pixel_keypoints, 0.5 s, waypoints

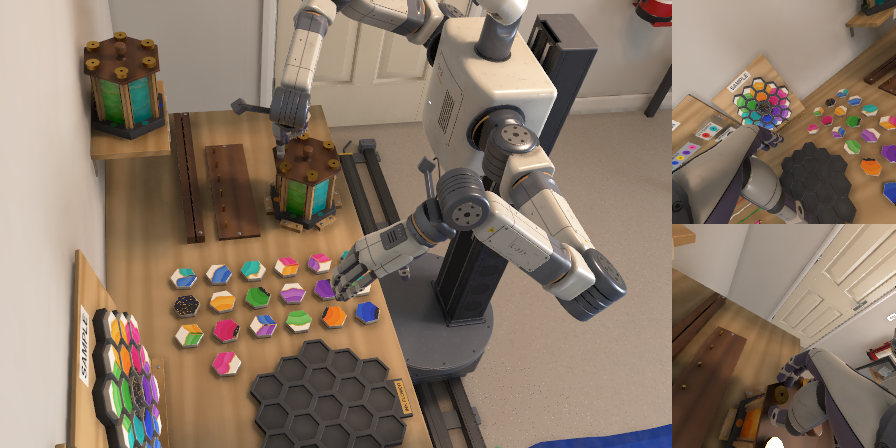R -122 -176 1539, -11 66 74, 3 -75 67, 35, tips 15 21 124, 24 71 125, 6 71 125, -10 40 62, -21 40 57. L 59 90 1130, -11 66 74, 97 -8 22, 96, tips 15 12 123, 21 -106 124, 4 -106 125, -13 -107 122, -28 -104 102. Base. Camera 1197, 11 -66 -74

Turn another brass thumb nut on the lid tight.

R449320499445393501446372498t500500500i500500500m500499500r500500503l500500502 L546509500 B500500500
